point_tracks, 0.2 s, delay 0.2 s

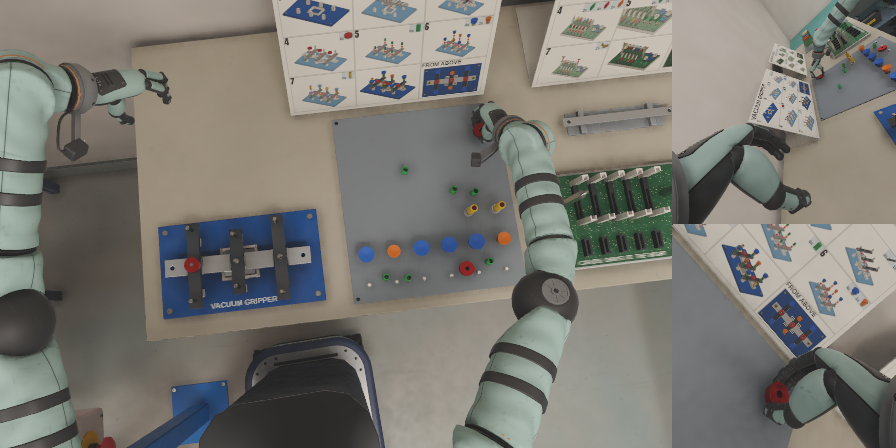R 305 -200 1074, 1 17 99, -15 -97 17, 22, tips 13 21 104, 20 55 105, 5 56 105. L -295 -181 789, 0 17 99, -79 61 -10, 50, tips 13 -8 105, 20 -71 106, 5 -71 106. Base. Camera 1042, 0 -17 -99
0: (496.9, 105.8, 0.956)
1: (481.4, 137.9, 1.070)
2: (477.5, 119.2, 1.078)
3: (0.013, 0.021, 0.104)
4: (0.020, 0.055, 0.105)
5: (0.005, 0.056, 0.105)
10: (111.1, 70.6, 0.671)
11: (126.2, 119.6, 0.786)
12: (163.4, 93.2, 0.793)
13: (0.013, -0.008, 0.105)
14: (0.020, -0.071, 0.106)
15: (0.005, -0.071, 0.106)
base: (0.000, 0.000, 0.000)

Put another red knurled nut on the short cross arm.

0: (489.0, 105.5, 0.917)
1: (474.1, 135.3, 1.033)
2: (469.6, 123.0, 1.038)
3: (0.014, 0.035, 0.101)
4: (0.019, 0.047, 0.103)
5: (0.005, 0.049, 0.103)
10: (111.1, 70.7, 0.671)
11: (126.3, 119.7, 0.786)
12: (163.4, 93.2, 0.793)
14: (0.020, -0.071, 0.105)
